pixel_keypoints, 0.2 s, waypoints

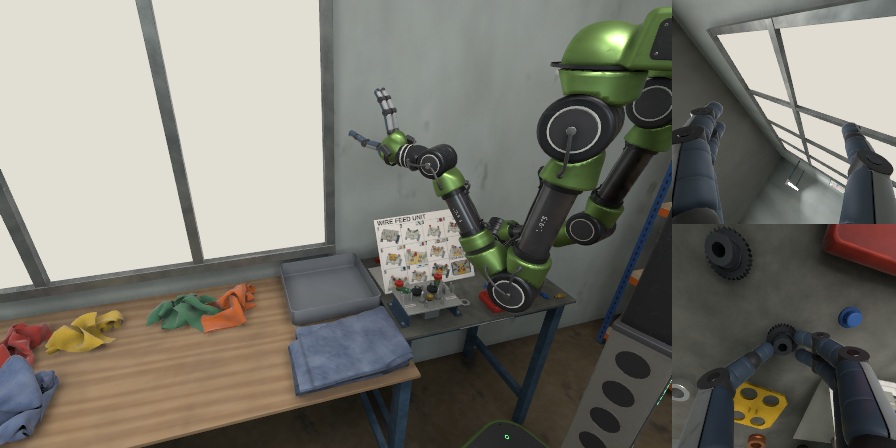R 680 201 1552, 1 89 45, -81 27 -52, 23, tips 0 -20 146, 12 19 147, -12 20 147. L 82 -291 974, -59 -79 20, -45 52 73, 126, tips 0 75 145, 12 -74 147, -12 -74 147. Base. Camera 924, -1 -89 -45

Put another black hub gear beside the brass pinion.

R663533501659568499655571504t500501500i500495500m500493500 L557387500516365500544306499i500500500m500500500 B500500500
